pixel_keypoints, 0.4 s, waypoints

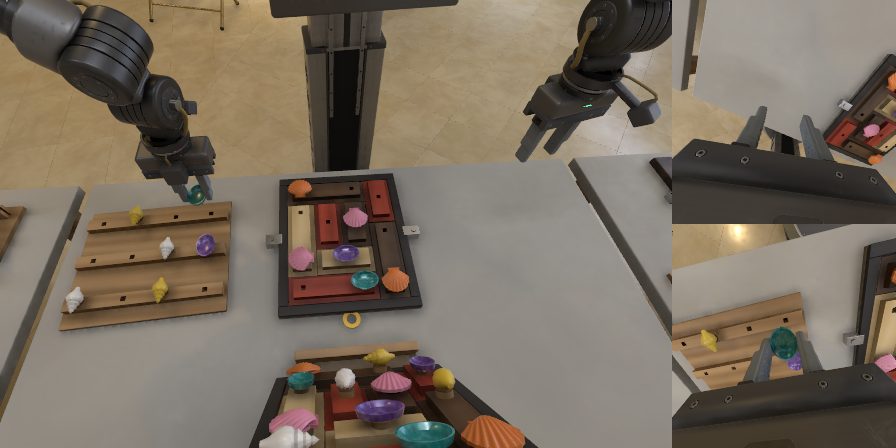R -265 -58 649, -1 55 84, 99 -9 7, 34. L 341 -126 577, -1 55 84, -95 27 -18, 47. Camera 1393, 1 -54 -84

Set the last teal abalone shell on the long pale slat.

R436385515433454514458451512 L743294500683394500716381500
